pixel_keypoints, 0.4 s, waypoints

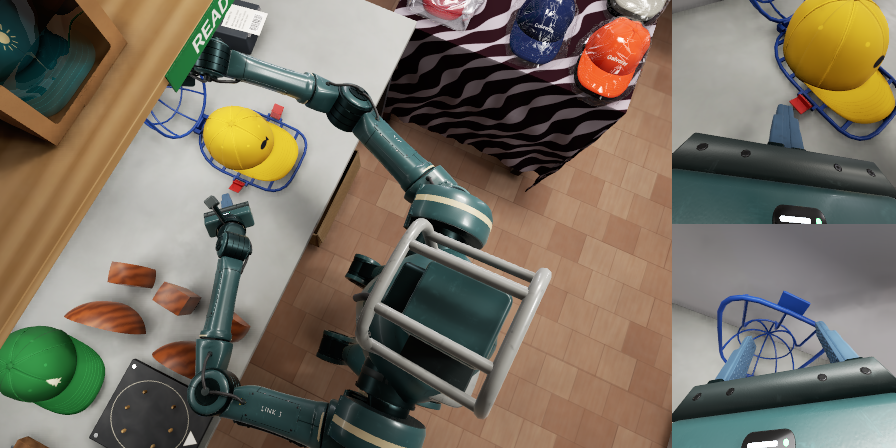R -396 -363 905, -78 -25 58, 7 -95 -31, 84. L -287 -65 1096, -28 -56 78, 95 -28 14, 0. Base. Camera 1108, 1 -23 -97

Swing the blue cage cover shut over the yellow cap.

R335241503 L394500500395459500386464499
